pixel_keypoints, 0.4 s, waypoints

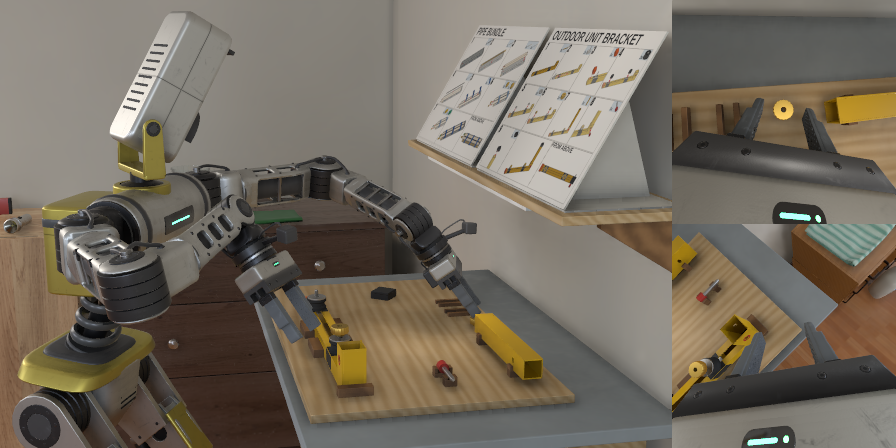R -52 164 1542, 56 83 -7, -41 20 -89, 56. L 275 163 1955, 59 80 10, -13 21 -97, 55. Base. Camera 1431, -1 -98 -21

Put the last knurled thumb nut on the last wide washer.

L604566502639645501638629501 B500500500
